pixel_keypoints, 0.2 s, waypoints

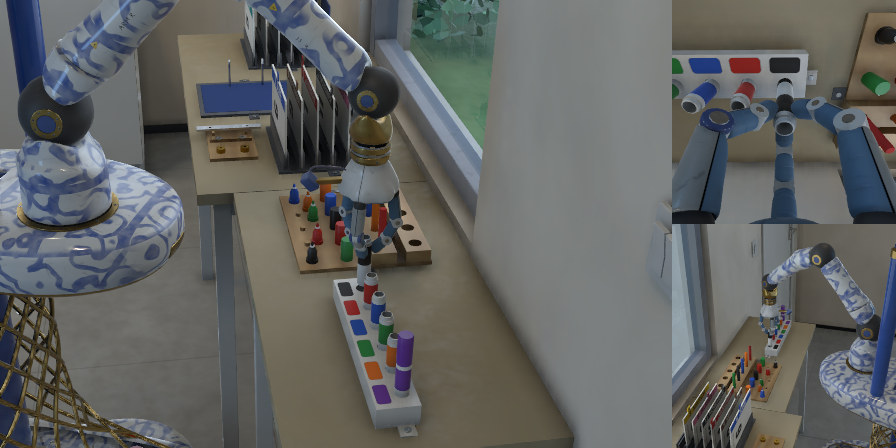R 45 32 1487, -3 87 49, 34 -45 82, 15, tips 0 -15 146, 14 8 146, -13 8 146. Base. Camera 867, 3 -87 -49

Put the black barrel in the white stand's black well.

R531430501526537505530528497t500514493i483489490m517490490 B500500500
